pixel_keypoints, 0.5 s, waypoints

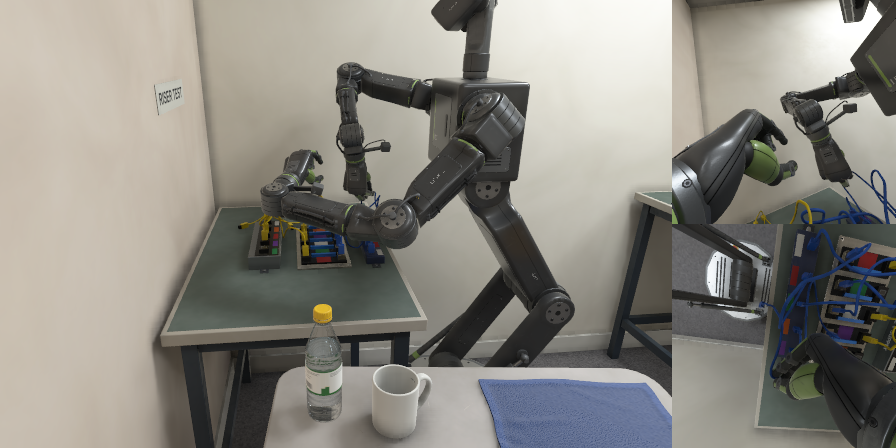R 107 -102 1462, 36 28 89, -21 95 -22, 0, tips 15 36 125, 24 48 125, 6 50 127, -10 42 56, -22 42 51. L -45 -150 1240, 45 7 89, 3 100 -9, 16, tips 15 -25 124, 15 -69 125, 6 -43 74, -10 -40 66, -22 -39 59. Base. Camera 553, -1 -94 -35

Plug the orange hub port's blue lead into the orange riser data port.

R511430501524447501522456501t502520493i498493497m499489494r500500500l501499501 L460405499483425500483410499t500500500i500500500m500500500r500500500l500500500 B473503499
